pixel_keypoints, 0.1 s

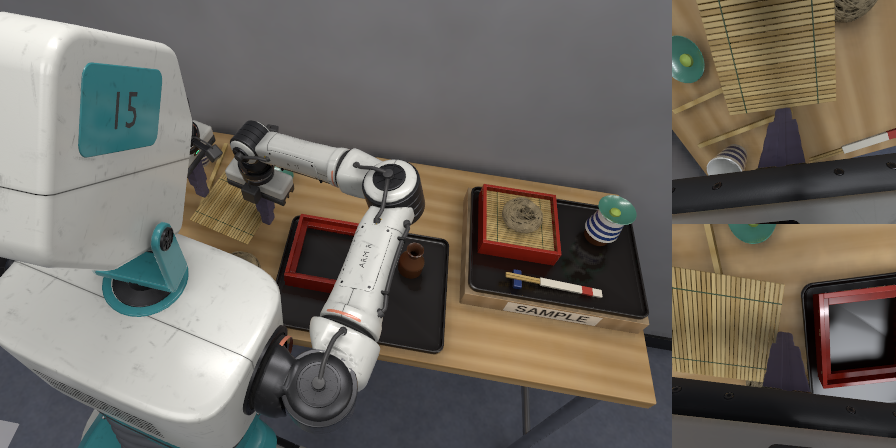R -152 -15 1166, 0 51 86, 90 37 -22, 0. L -308 -78 1203, -1 51 86, -42 78 -47, 0. Base. Camera 1866, 4 -58 -82

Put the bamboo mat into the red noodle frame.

R425442500426485500436491499 L354400500365453500369443500 B501500496
